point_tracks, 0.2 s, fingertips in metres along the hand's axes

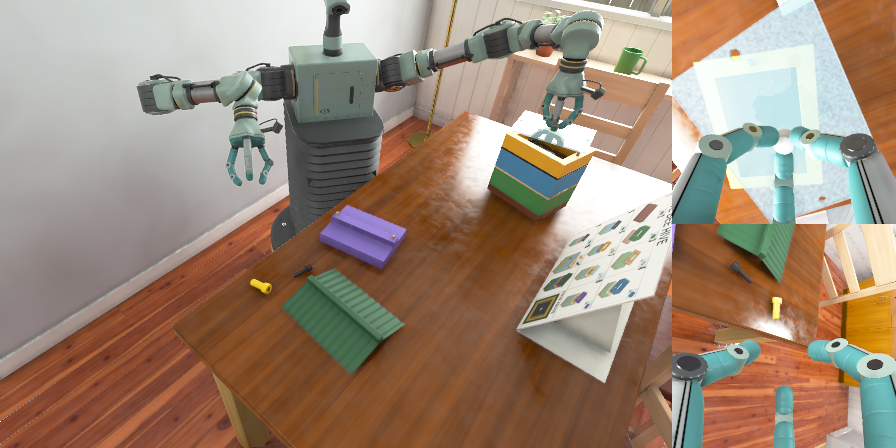R -218 -117 1013, 10 99 -12, -77 0 -64, 50, tips 0 -33 146, 28 17 146, -28 17 146. L 610 -276 1105, 8 78 62, -57 54 -61, 13, tips 0 14 145, 12 -7 145, -13 -8 144. Base. Camera 807, 3 -74 -68
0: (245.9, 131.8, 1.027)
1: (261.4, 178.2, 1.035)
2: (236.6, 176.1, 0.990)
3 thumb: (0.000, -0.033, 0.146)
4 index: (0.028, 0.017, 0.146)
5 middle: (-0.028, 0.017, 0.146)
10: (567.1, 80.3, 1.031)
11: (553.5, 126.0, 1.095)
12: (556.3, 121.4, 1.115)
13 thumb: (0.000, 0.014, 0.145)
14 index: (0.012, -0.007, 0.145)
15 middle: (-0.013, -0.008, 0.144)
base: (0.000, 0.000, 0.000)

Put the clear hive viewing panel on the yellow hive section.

0: (245.9, 132.0, 1.027)
1: (261.4, 178.4, 1.035)
2: (236.4, 176.3, 0.990)
3 thumb: (0.000, -0.033, 0.147)
4 index: (0.029, 0.017, 0.147)
5 middle: (-0.029, 0.017, 0.147)
10: (568.6, 80.2, 1.049)
11: (554.4, 124.4, 1.116)
12: (557.7, 122.2, 1.127)
13 thumb: (0.000, -0.001, 0.136)
14 index: (-0.009, 0.003, 0.132)
15 middle: (0.008, 0.004, 0.130)
